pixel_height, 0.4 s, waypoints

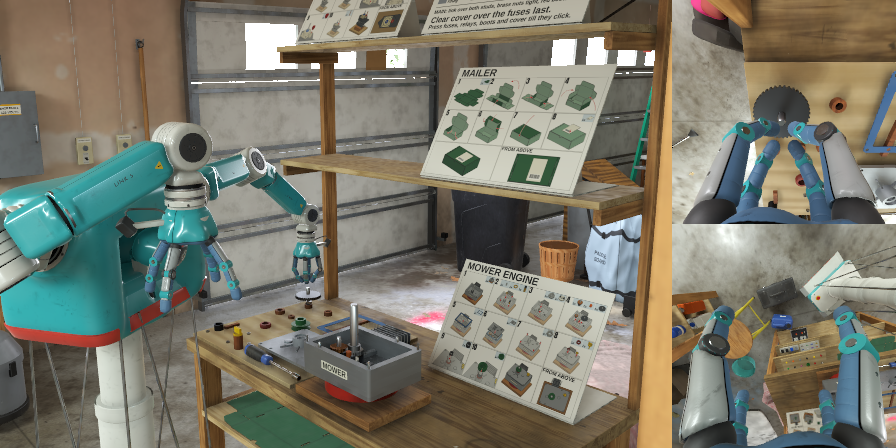R -220 307 981, 1 100 1, 32 -1 95, 126, tips 0 -73 123, 72 0 123, 0 72 123, -72 0 123. L -104 639 2129, 0 100 -1, 100 0 -8, 17, tips 0 15 123, 15 0 123, 0 -16 123, -15 0 123. Base. Camera 751, 0 21 98, 100 2 0

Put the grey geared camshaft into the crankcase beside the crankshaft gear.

R191288444i500500500r500500500 L306279105501499500500t500501500i500500500m500500500r500500500 B500500500
